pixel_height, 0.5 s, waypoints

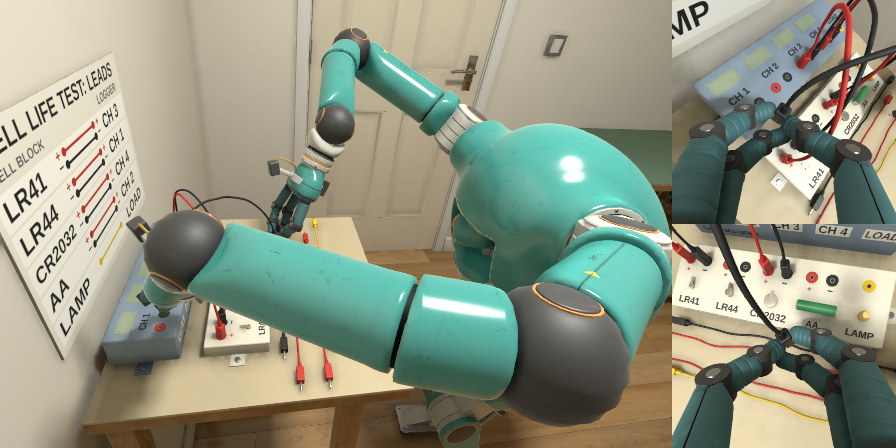R -75 427 602, -39 88 -28, -42 10 90, 0, tips 0 -7 144, 12 13 147, -12 -2 142. L -195 390 399, -34 75 57, 63 -27 73, 0, tips 0 6 143, 12 -15 148, -12 1 144. Base. Camera 526, 5 55 83, 100 -8 0

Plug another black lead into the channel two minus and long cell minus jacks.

R276241101474512509500t500510496i500483493m500498499 L178279115500500500500t500489495i500514495m500506497 B500500500
